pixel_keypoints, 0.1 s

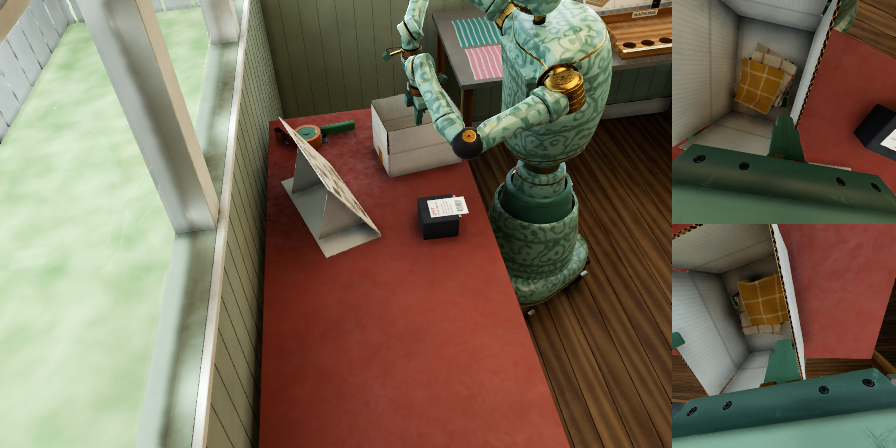R 270 -468 2070, 12 80 59, -20 -57 80, 0. L 270 -343 1951, 8 62 78, 24 75 -61, 0. Base. Camera 1353, -11 -71 -70

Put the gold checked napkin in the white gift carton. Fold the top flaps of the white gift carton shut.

R576245492580298490577291496 L579294496580342493577333498 B500500500
